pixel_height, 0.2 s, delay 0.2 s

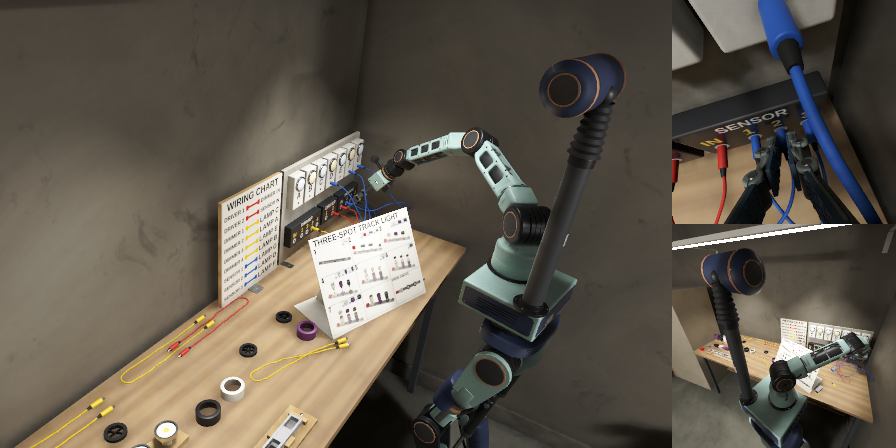R 184 927 1938, -53 79 32, 52 0 86, 10. Base. Camera 1036, 5 48 88, 99 -10 0

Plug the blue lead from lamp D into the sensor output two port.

R354197109501500501490 B500500500
